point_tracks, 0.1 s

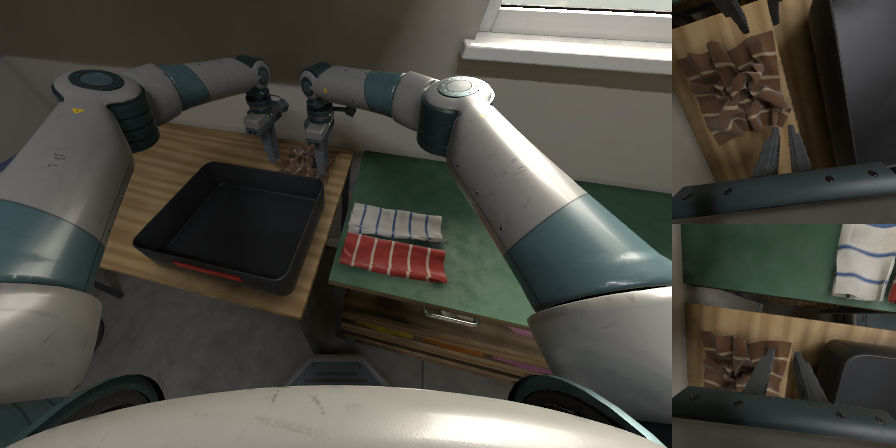R -43 -193 754, 0 60 80, -25 78 -58, 35. L -217 -235 786, 0 60 80, -35 75 -56, 15. Base. Head 0 52. Camera 553, 0 -61 -79
0: (320.3, 132.9, 0.658)
1: (324.6, 160.6, 0.770)
2: (319.9, 170.9, 0.738)
10: (264.5, 123.2, 0.690)
11: (270.7, 158.9, 0.776)
12: (275.8, 153.0, 0.796)
base: (0.000, 0.000, 0.000)
head: (0.001, 0.908)

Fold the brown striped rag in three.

0: (320.1, 137.2, 0.670)
1: (324.6, 163.9, 0.782)
2: (319.7, 174.2, 0.750)
10: (266.2, 127.3, 0.704)
11: (271.5, 161.5, 0.791)
12: (277.4, 156.9, 0.807)
head: (0.004, 0.907)
